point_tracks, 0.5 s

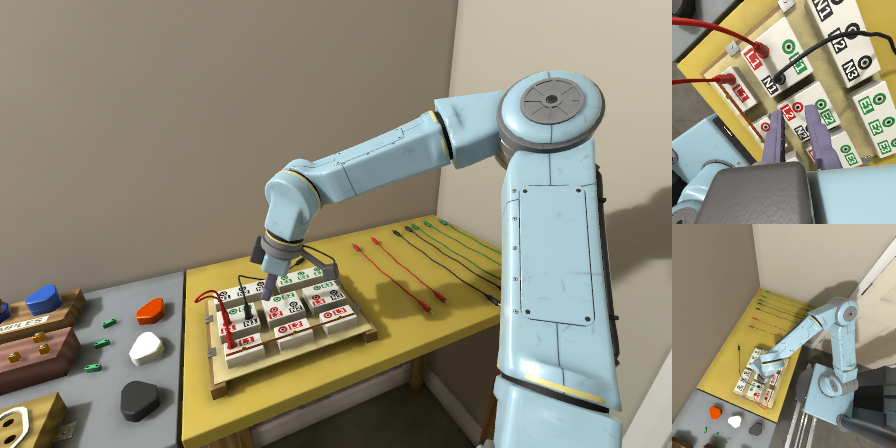R -121 119 544, -33 87 37, -4 -41 91, 22. Camera 426, -4 -91 -41
0: (285.0, 232.3, 0.500)
1: (264.6, 298.0, 0.525)
2: (268.4, 283.7, 0.563)

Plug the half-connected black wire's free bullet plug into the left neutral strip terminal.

0: (278.0, 213.6, 0.549)
1: (282.1, 278.6, 0.574)
2: (279.6, 264.8, 0.619)
